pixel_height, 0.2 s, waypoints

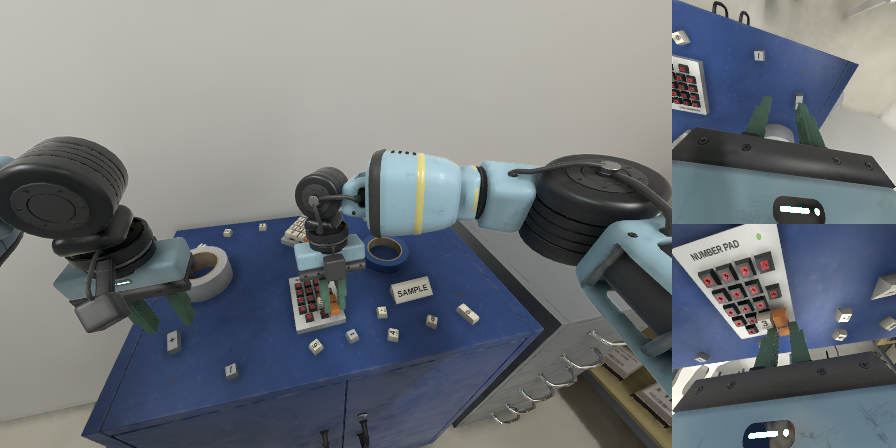R -4 394 270, 7 96 -28, 97 0 26, 16. L -231 315 191, 0 100 0, -97 0 -26, 35. Base. Camera 435, 0 62 79, 100 0 0

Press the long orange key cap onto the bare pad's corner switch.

R334302040500500499510 L169317119500500500500 B500500500
